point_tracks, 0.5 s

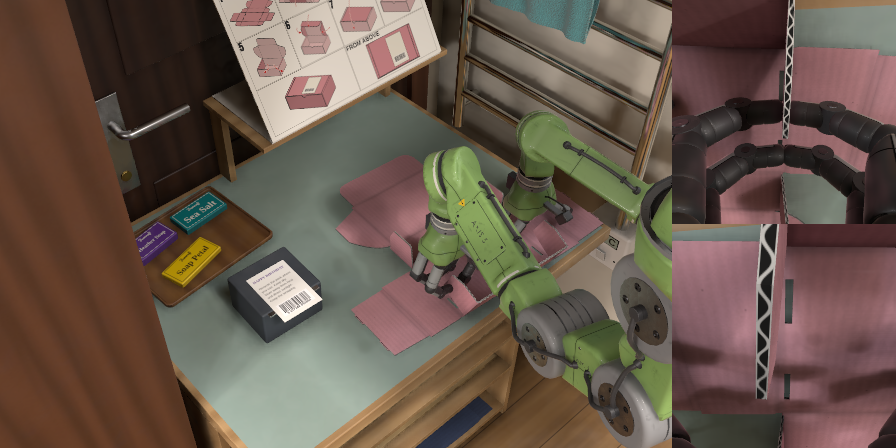R 348 31 1571, 2 70 71, -79 45 -41, 126, tips 18 -101 127, 18 102 129, -18 103 128, -18 -102 128. L 187 105 1452, 4 71 70, -81 44 -40, 0, tips 18 7 129, 18 -7 130, -18 -5 130, -18 6 130. Base. Camera 1140, -4 -71 -71
0: (530.1, 192.8, 1.485)
1: (547.9, 221.9, 1.601)
2: (493.1, 257.7, 1.541)
3: (0.018, -0.101, 0.127)
4: (0.018, 0.102, 0.129)
5: (-0.018, 0.103, 0.128)
6: (-0.018, -0.102, 0.128)
10: (447.1, 234.9, 1.368)
11: (439.1, 286.3, 1.448)
12: (447.8, 280.9, 1.456)
13: (0.018, 0.007, 0.129)
14: (0.018, -0.007, 0.130)
15: (-0.018, -0.005, 0.130)
16: (-0.018, 0.006, 0.130)
base: (0.000, 0.000, 0.000)

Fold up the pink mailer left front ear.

0: (530.3, 198.0, 1.492)
1: (548.3, 226.9, 1.608)
2: (494.5, 263.2, 1.546)
3: (0.018, -0.099, 0.128)
4: (0.018, 0.097, 0.133)
5: (-0.018, 0.100, 0.130)
6: (-0.018, -0.094, 0.135)
10: (440.0, 241.5, 1.395)
11: (432.2, 291.4, 1.476)
12: (440.8, 286.0, 1.484)
13: (0.018, 0.004, 0.128)
14: (0.018, -0.001, 0.127)
15: (-0.018, 0.000, 0.127)
16: (-0.018, 0.001, 0.127)
